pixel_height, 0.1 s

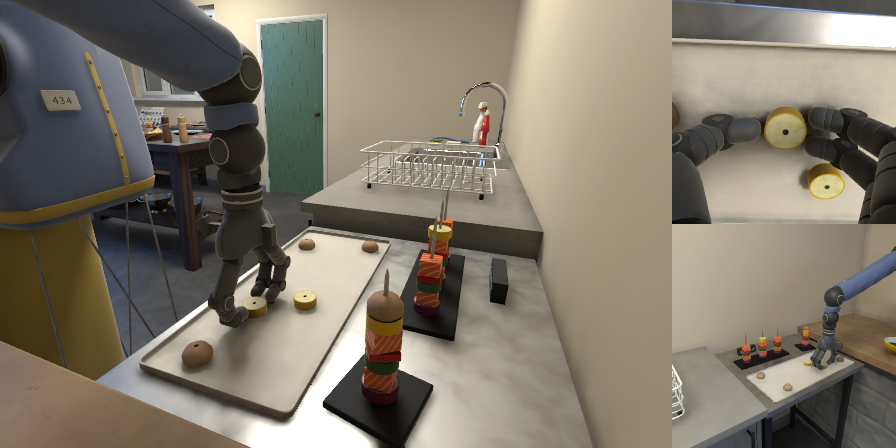R -135 329 500, 1 100 0, 37 -1 93, 42, tips 0 -33 159, 15 31 160, -15 31 160. Camera 340, 0 34 94, 100 -1 0

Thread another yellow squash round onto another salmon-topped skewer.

R253308008500500500499t500501500i500500500m500500500
